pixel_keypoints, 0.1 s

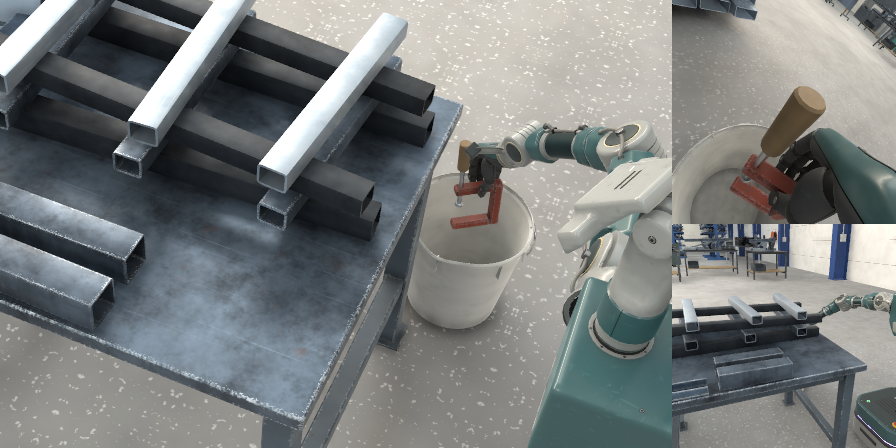R 299 -80 2251, -13 74 66, -25 -67 70, 17, tips 15 29 124, 21 62 125, 4 62 125, -12 61 122, -27 60 109. Camera 1923, 9 -68 -73

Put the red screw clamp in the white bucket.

R650378505639449508636438503t499541480i498479491m500485492r501494497l502498499
